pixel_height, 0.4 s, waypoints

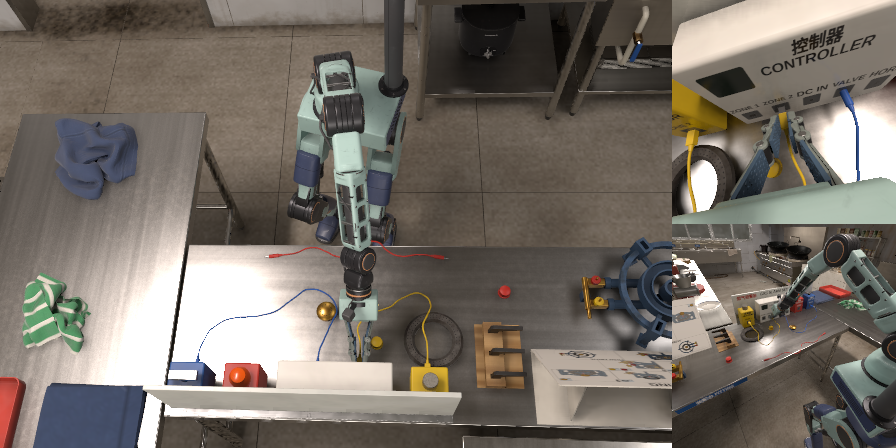R -59 1690 439, -3 74 -68, -100 0 4, 14. Base. Camera 1758, -6 90 44, 100 7 0

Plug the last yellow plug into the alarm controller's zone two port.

R358358068500500500486 B500500500
